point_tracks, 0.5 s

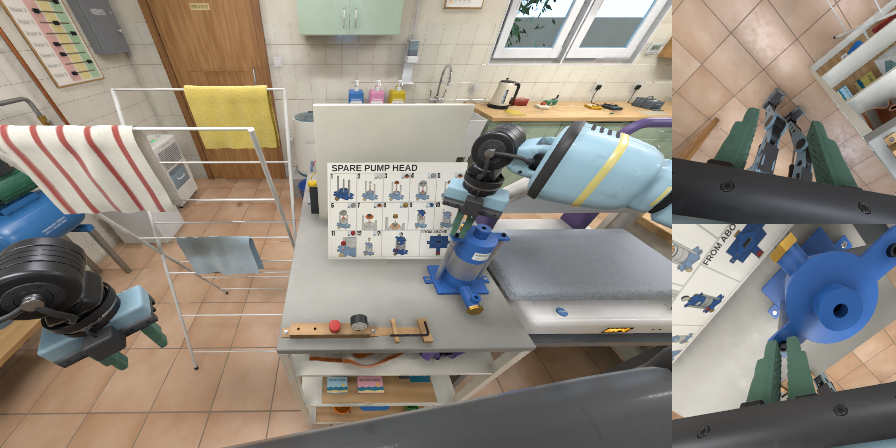R 296 17 553, 0 76 65, 86 33 -39, 8. L -338 219 399, 1 76 65, 80 -39 46, 48. Base. Head -8 40. Camera 565, 0 -77 -64
0: (477.7, 187.2, 0.476)
1: (451.6, 228.3, 0.559)
2: (464.0, 232.2, 0.548)
10: (92.9, 314.2, 0.321)
11: (162.8, 336.9, 0.415)
12: (116.3, 362.3, 0.384)
base: (0.000, 0.000, 0.000)
head: (-0.148, 0.699)

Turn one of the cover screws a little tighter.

0: (477.2, 187.5, 0.477)
1: (454.0, 228.0, 0.561)
2: (460.8, 233.1, 0.547)
10: (93.0, 314.0, 0.322)
11: (163.0, 336.7, 0.415)
12: (116.5, 362.0, 0.384)
